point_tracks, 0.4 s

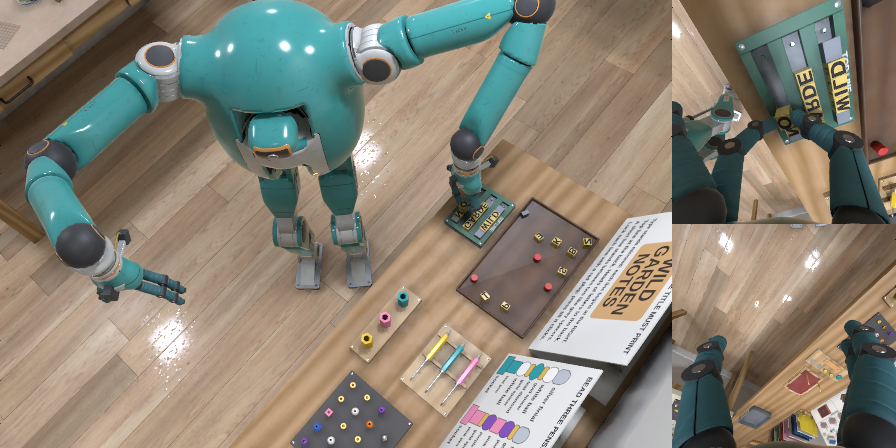R -373 138 1133, 12 45 89, 99 -5 -11, 126, tips 0 -75 146, 12 74 147, -12 74 147. L 324 -55 1462, 18 50 85, 39 76 -52, 57, tips 0 15 145, 12 -104 128, -12 -13 148. Base. Camera 1361, -12 -44 -89
0: (113.0, 271.6, 1.026)
1: (105.4, 296.2, 1.141)
2: (177.9, 293.4, 1.125)
3: (0.000, -0.075, 0.146)
4: (0.012, 0.074, 0.147)
5: (-0.012, 0.074, 0.147)
10: (465.7, 173.4, 1.360)
11: (473.2, 212.3, 1.442)
12: (457.4, 189.6, 1.483)
13: (0.000, 0.015, 0.145)
14: (0.012, -0.104, 0.128)
15: (-0.012, -0.013, 0.148)
base: (0.000, 0.000, 0.000)

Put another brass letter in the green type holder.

0: (112.9, 271.6, 1.026)
1: (105.4, 296.2, 1.141)
2: (177.9, 293.3, 1.125)
10: (466.6, 175.3, 1.363)
11: (471.4, 212.0, 1.449)
12: (459.3, 193.5, 1.481)
13: (0.000, 0.011, 0.143)
14: (0.012, -0.103, 0.128)
15: (-0.012, -0.006, 0.144)
